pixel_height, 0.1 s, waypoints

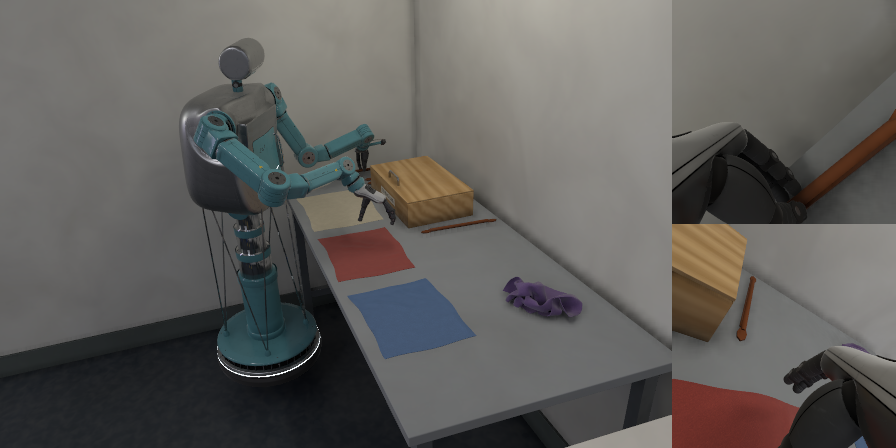R 71 864 1761, 0 100 0, 96 0 -28, 96, tips 15 -12 123, 21 106 124, 4 106 125. L 51 927 2456, 0 100 0, 28 0 -96, 7, tips 15 -33 124, 21 -54 126, 5 -55 125. Base. Camera 963, -4 44 90, 100 8 0

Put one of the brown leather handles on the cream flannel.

R375218099 L362165044500500500493t500494499i500504498m500502499 B500500500
